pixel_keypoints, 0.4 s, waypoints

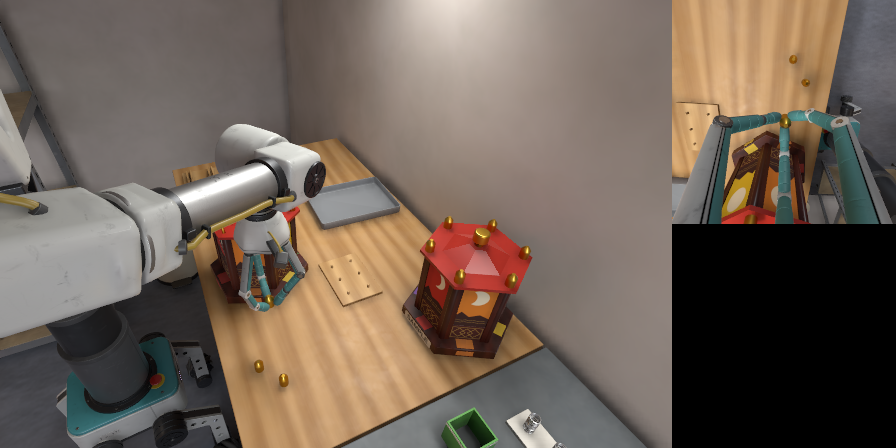R -119 137 703, -2 78 63, -100 -3 0, 11, tips 0 -11 199, 11 6 200, -11 7 199. Camera 674, 1 -78 -63

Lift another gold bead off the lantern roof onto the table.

R446618549455679545445679545t500507498i482493493m513494495
